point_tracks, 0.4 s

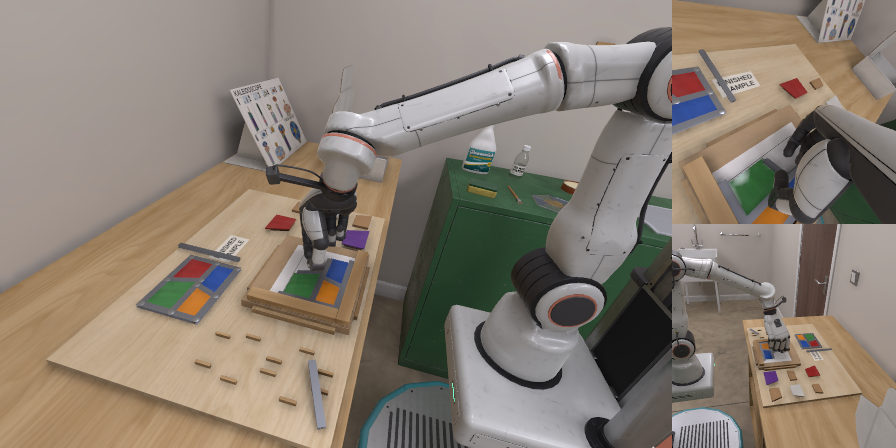R -52 84 689, -9 95 29, -22 -30 93, 12, tips 24 43 154, 25 91 156, 9 61 105, -14 57 94, -31 55 84. Base. Camera 484, 12 -85 -51
0: (314.4, 208.0, 0.654)
1: (311.6, 266.4, 0.674)
2: (309.3, 260.0, 0.704)
3: (0.024, 0.043, 0.154)
4: (0.025, 0.091, 0.156)
5: (0.009, 0.061, 0.105)
6: (-0.014, 0.057, 0.094)
7: (-0.031, 0.055, 0.084)
base: (0.000, 0.000, 0.000)

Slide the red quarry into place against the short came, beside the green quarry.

0: (304.7, 194.5, 0.692)
1: (307.5, 251.1, 0.713)
2: (297.4, 241.3, 0.757)
3: (0.021, 0.027, 0.164)
4: (0.021, 0.107, 0.166)
5: (0.008, 0.062, 0.104)
7: (-0.030, 0.055, 0.084)
